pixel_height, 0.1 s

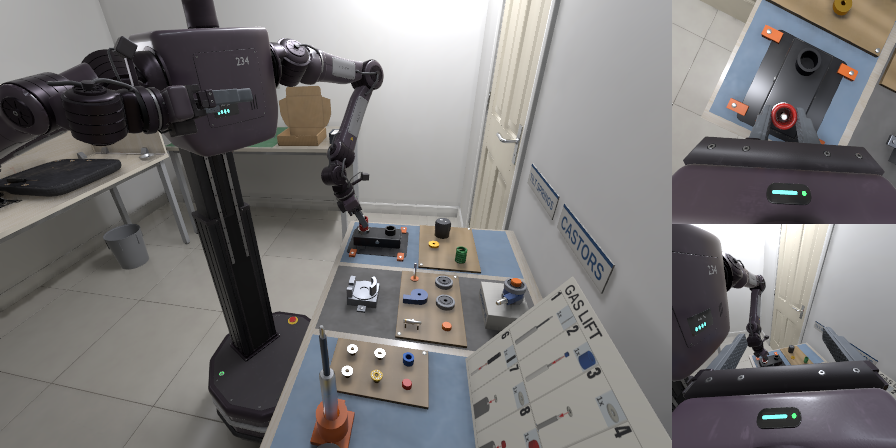R -204 89 632, 67 7 74, 73 -23 -64, 110. L 63 579 1033, 45 89 6, 13 0 -99, 33. Base. Camera 658, -3 49 87, 100 6 0

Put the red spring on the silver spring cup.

R226101569500500500500 L362222071500500500490 B500500500
